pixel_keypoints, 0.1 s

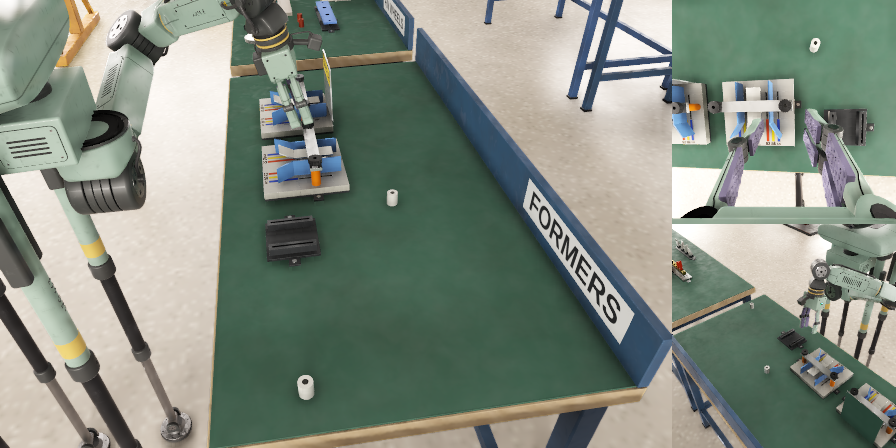R -75 -233 1049, 26 66 70, 11 70 -70, 52. Base. Camera 687, -4 -78 -63

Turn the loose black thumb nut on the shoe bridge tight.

done
